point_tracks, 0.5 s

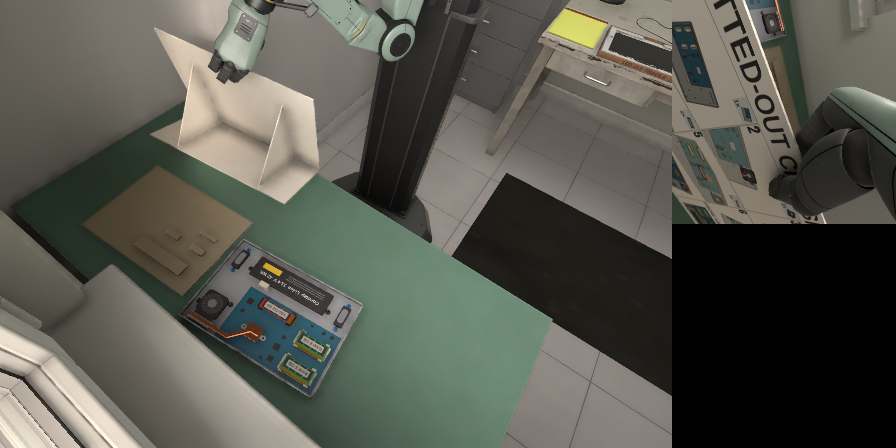R -228 -339 846, -47 10 87, -31 91 -27, 0, tips 18 47 148, 22 64 150, 5 63 149, -16 58 145. Base. Camera 836, 7 -56 -82
0: (247.4, 43.3, 0.741)
1: (234.6, 67.6, 0.849)
2: (231.2, 74.8, 0.843)
3: (0.018, 0.047, 0.148)
4: (0.022, 0.064, 0.150)
5: (0.005, 0.063, 0.149)
6: (-0.016, 0.058, 0.145)
base: (0.000, 0.000, 0.000)

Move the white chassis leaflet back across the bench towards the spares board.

0: (237.5, 40.9, 0.754)
1: (227.6, 64.5, 0.863)
2: (223.7, 71.4, 0.858)
3: (0.021, 0.071, 0.138)
4: (0.026, 0.043, 0.141)
5: (0.005, 0.061, 0.148)
6: (-0.015, 0.056, 0.144)
